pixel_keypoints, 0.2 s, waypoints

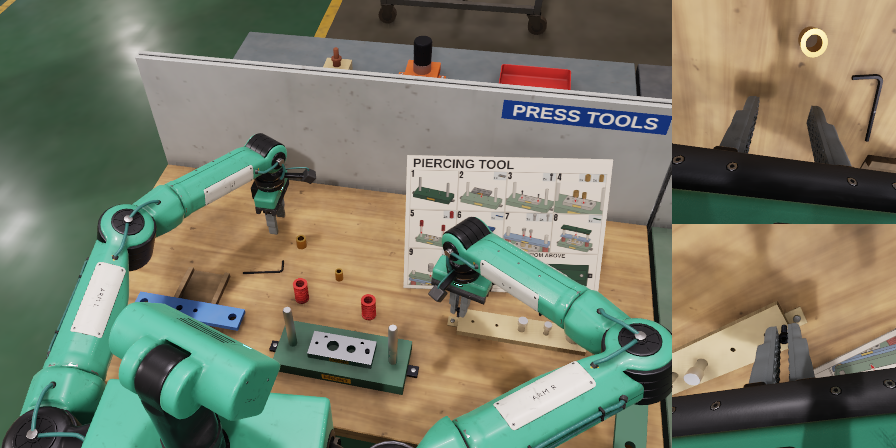R 253 174 1420, 6 69 72, -87 -32 38, 9. L -140 -7 1643, 6 70 71, -23 70 -67, 47. Base. Camera 1231, -6 -69 -72

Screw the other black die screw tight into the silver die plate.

R601569490603628491594622489 L434439500436509501445479500 B500500500
